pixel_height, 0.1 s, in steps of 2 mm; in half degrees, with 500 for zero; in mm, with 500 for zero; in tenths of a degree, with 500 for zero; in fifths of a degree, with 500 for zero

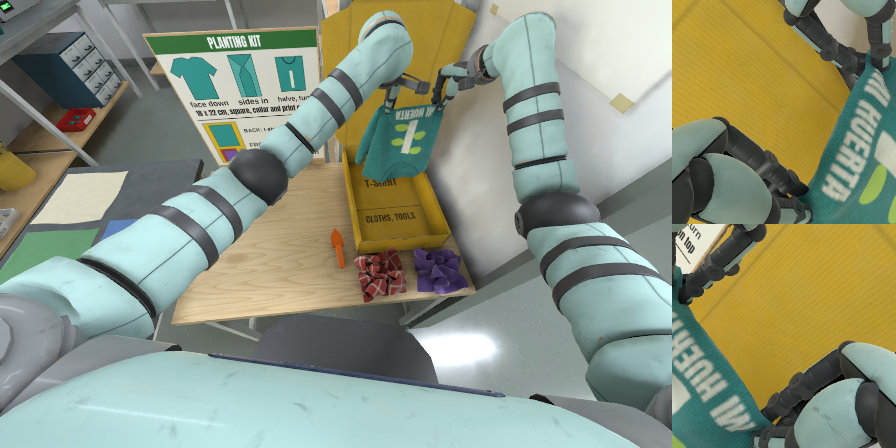R 249 322 554, -5 99 13, -35 -14 93, 1, tips 14 29 105, 19 42 105, 4 43 106. L 128 322 542, 4 99 14, -33 14 -93, 2, tips 12 -31 106, 18 -44 106, 3 -47 105. Base. Head 7 55. Camera 1464, 0 84 53, 100 1 0

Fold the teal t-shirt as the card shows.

R438102572500500500499t500519493i498490496m500494497 L389105572500500500498t502479492i498514494m501505497 B501505516
